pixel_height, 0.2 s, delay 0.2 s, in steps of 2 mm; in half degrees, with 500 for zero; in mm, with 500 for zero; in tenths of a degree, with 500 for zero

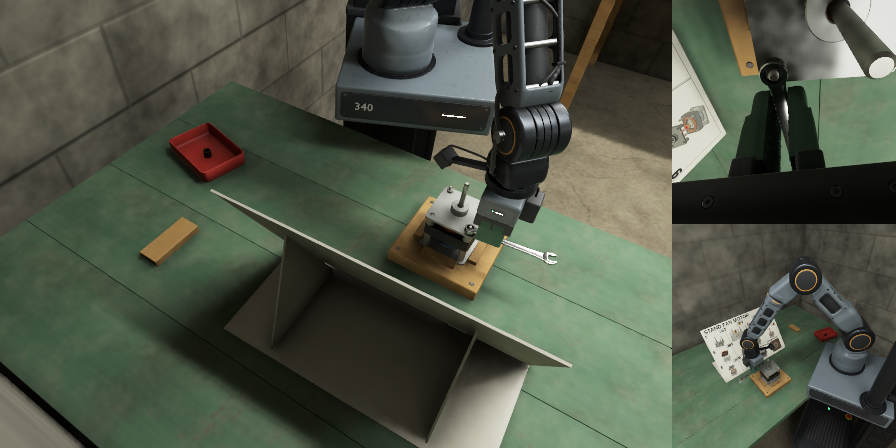R 243 551 482, 0 100 -1, 47 1 88, 10. Base. Camera 1465, 1 74 67, 100 -1 0

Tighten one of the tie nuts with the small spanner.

R484236457500564499490 B500500500
